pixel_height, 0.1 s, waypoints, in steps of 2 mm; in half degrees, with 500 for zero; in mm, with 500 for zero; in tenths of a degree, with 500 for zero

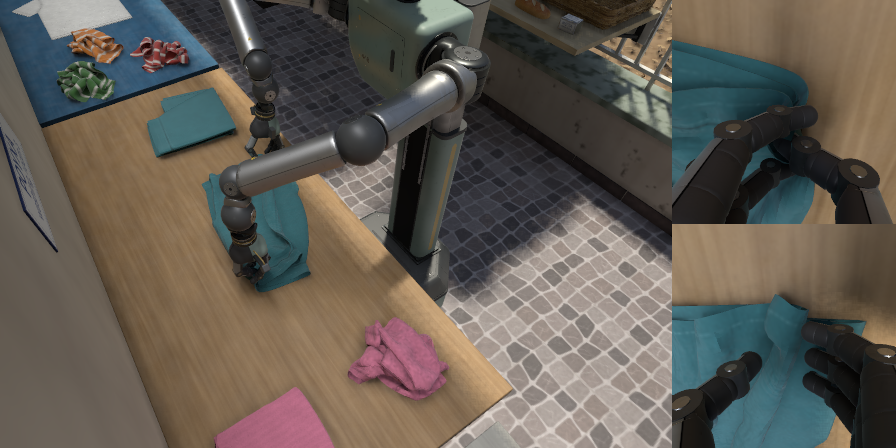R -238 1012 1125, -14 99 -10, 82 17 54, 33, tips 0 -27 145, 23 22 146, 0 24 147, -23 22 146. L -222 1022 683, 0 100 0, -84 0 -55, 0, tips 0 1 140, 23 14 139, 0 -15 148, -23 10 140. Base. Camera 1898, -1 77 64, 100 1 0

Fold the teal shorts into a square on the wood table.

R263154443500500500512t500495500i500508500m500506499r500508500 L253271439499500501500t500481486i500500500m500523490r500503498 B500500500
